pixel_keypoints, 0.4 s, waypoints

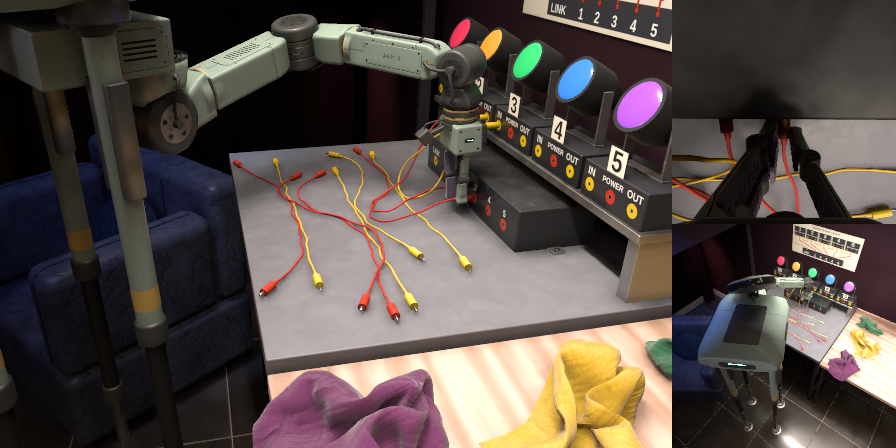R 240 -61 1196, 7 89 45, 21 43 -88, 12. Base. Camera 516, 0 -90 -44

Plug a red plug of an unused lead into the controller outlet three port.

R628364501626448497629453506 B500500500
